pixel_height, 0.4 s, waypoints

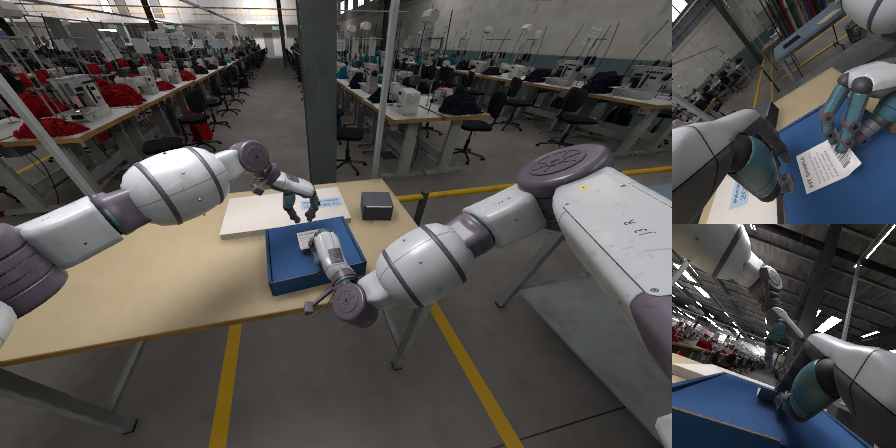R -67 487 491, -38 58 72, -5 -79 61, 0, tips 22 44 153, 29 60 154, 5 63 154. L -109 453 592, 1 100 6, -93 3 -38, 19, tips 21 -38 153, 30 -77 155, 6 -77 154. Base. Camera 579, 0 63 77, 100 0 0

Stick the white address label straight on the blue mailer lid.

R313244093500499500500t501509497i500496499m501495498 L305224106498500501494t500495499i500504499m500502500 B501500500
